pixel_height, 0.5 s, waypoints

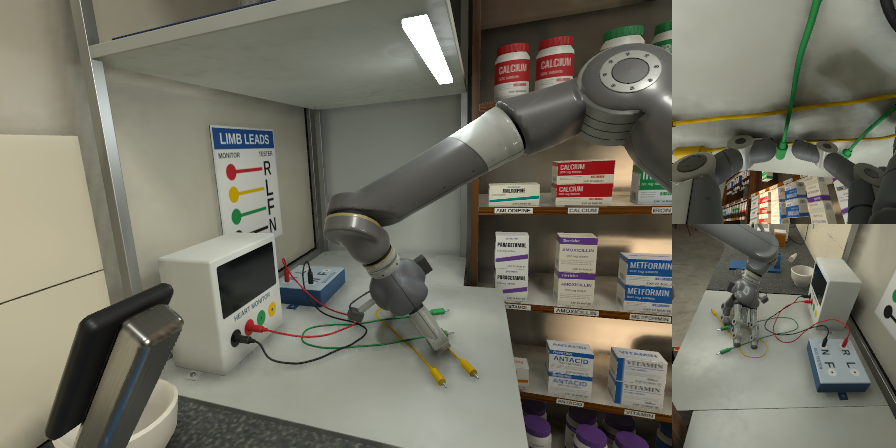R 161 344 624, 51 84 17, -17 -10 98, 16, tips 0 -21 158, 30 125 157, 0 19 161, -30 122 159. Base. Camera 352, -1 19 98, 100 6 0

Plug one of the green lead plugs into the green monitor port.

R433335008500500500484t500504499i500497502m500492497r500501500 B500500500
